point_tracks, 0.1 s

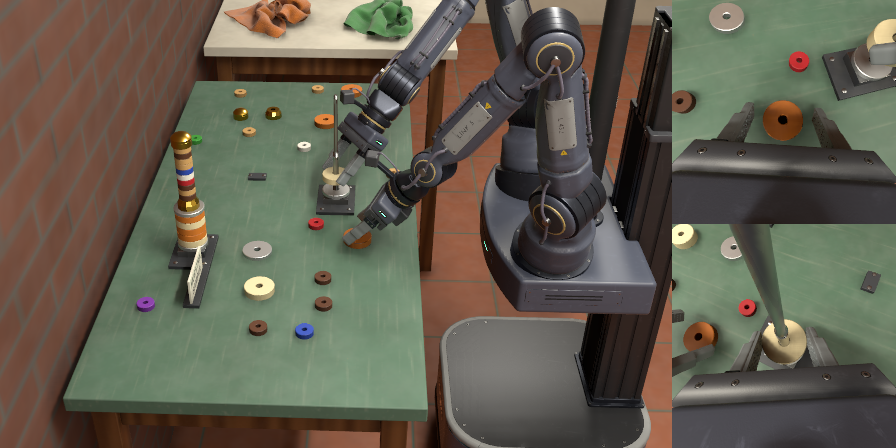R 0 -108 1826, -58 79 17, -45 -50 74, 55. L 42 5 1723, -61 50 62, 36 -52 78, 75. Base. Camera 1760, 0 -83 -56
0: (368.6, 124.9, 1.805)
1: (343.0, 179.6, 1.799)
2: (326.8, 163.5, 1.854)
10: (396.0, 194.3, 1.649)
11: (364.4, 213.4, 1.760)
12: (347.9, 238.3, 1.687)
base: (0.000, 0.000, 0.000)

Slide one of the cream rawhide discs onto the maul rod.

0: (368.5, 134.8, 1.818)
1: (341.9, 188.0, 1.815)
2: (328.0, 173.8, 1.863)
10: (395.9, 200.9, 1.658)
11: (364.4, 219.5, 1.768)
12: (348.0, 244.5, 1.695)
